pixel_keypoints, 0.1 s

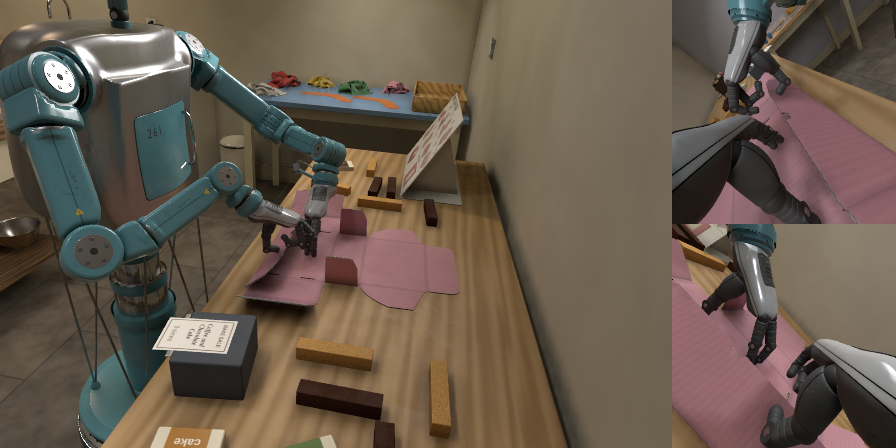R -103 64 1028, 14 88 45, 99 -12 -8, 28, tips 16 17 106, 16 77 107, 6 43 74. L -55 39 1142, -4 89 45, 14 -44 89, 96, tips 16 12 123, 21 -106 124, 4 -107 125. Base. Camera 576, 5 -89 -46

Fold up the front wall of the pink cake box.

R447478503448550502465548502t499500499i500499500m500500500 L477460502480508504472543506t500500500i500500500m502506501 B500500500
